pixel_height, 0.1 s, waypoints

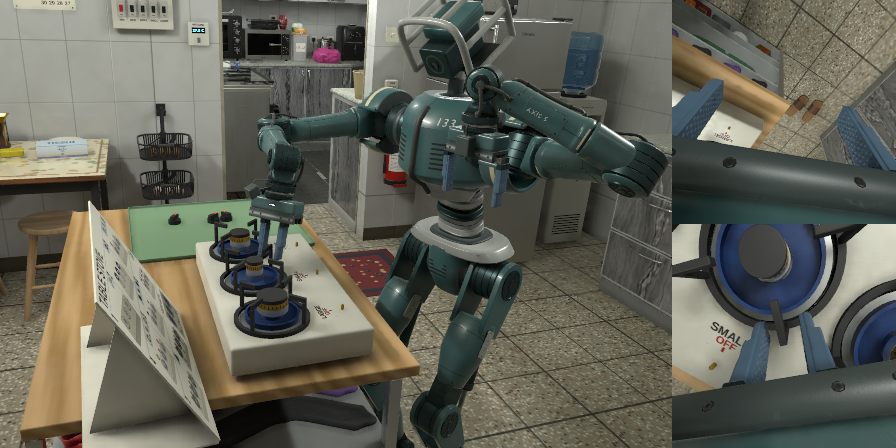R -124 523 1203, -12 96 -25, -90 0 43, 30. L 277 335 1099, 0 100 0, 62 -1 -79, 110. Base. Camera 632, 1 35 94, 100 -4 0

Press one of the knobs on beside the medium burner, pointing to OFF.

R270237143500500500500 L470191297501499500500 B500499500
